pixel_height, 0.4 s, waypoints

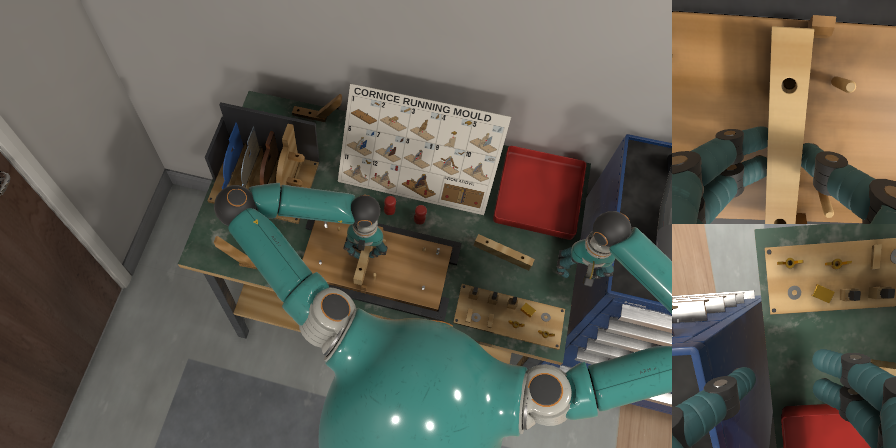R 514 1499 599, 1 100 1, -96 1 29, 40, tips 0 -29 146, 12 28 147, -12 28 147. L 21 1661 726, 1 100 -1, 96 -1 -27, 17, tips 0 17 145, 12 -16 146, -12 -16 146. Base. Camera 1718, -3 90 44, 100 3 0

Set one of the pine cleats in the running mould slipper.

R578271219500500500501t500500500i500500500m500500500 L364252054501500501485t500496498i500503499m500503499
